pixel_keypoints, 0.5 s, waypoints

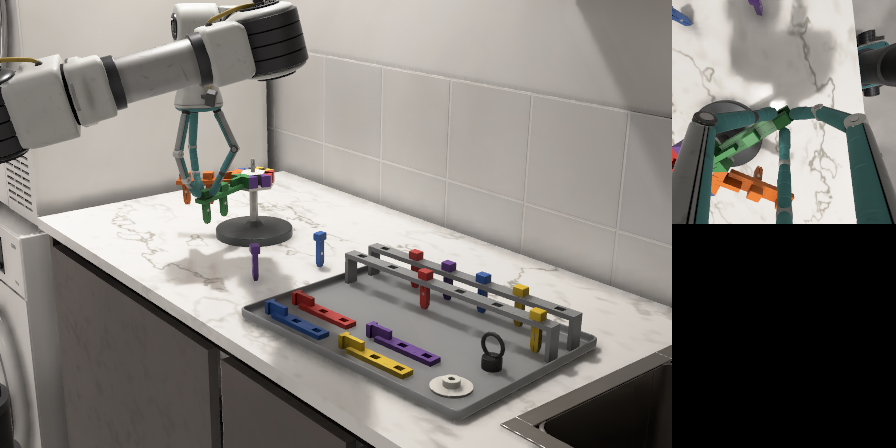R -239 -62 1686, 3 98 21, -99 0 11, 20, tips 0 -16 199, 13 7 199, -15 9 198. Base. Camera 588, 0 -95 -31

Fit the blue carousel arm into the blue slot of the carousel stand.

R364349500380448500355448500t500497501i505503501m498500501
